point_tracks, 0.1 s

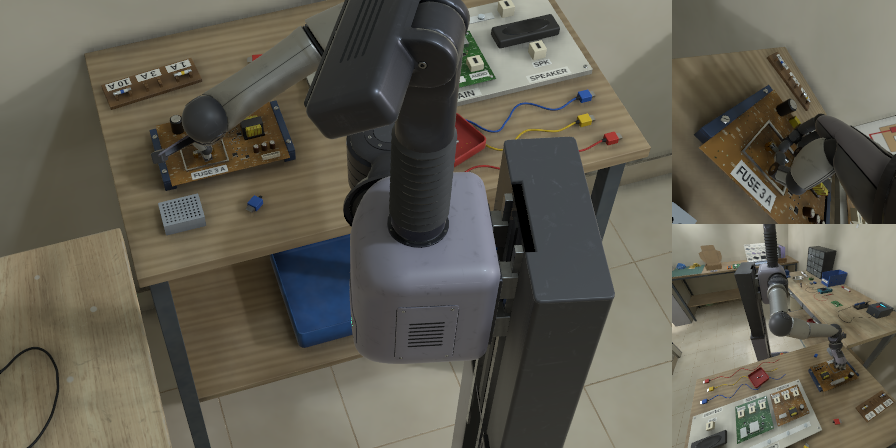R -218 -121 1780, 9 59 80, -29 -76 58, 0, tips 14 31 90, 16 45 92, 6 38 53, -9 36 47. Base. Camera 1365, -2 -61 -80
0: (189.8, 101.1, 1.683)
1: (205.3, 154.4, 1.774)
2: (202.7, 145.8, 1.785)
3: (0.014, 0.031, 0.090)
4: (0.016, 0.045, 0.092)
5: (0.006, 0.038, 0.053)
6: (-0.009, 0.036, 0.047)
base: (0.000, 0.000, 0.000)

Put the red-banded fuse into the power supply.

0: (195.0, 102.5, 1.688)
1: (205.8, 156.9, 1.778)
2: (203.2, 148.3, 1.790)
3: (0.015, 0.035, 0.087)
4: (0.017, 0.041, 0.090)
